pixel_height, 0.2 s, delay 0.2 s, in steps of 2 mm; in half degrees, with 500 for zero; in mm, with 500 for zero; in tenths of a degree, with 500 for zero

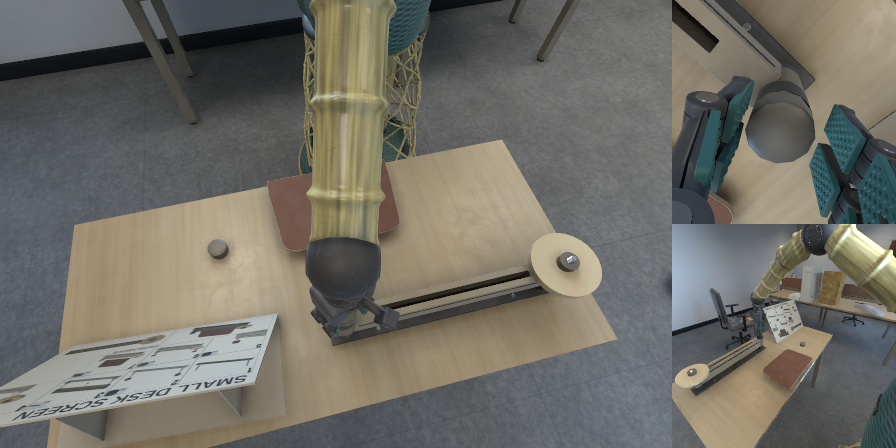R 3 606 145, 0 100 -1, -77 0 -64, 52. Base. Camera 1507, -1 89 46, 100 1 0

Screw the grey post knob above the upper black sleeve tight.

R342311450500401500500 B500500500
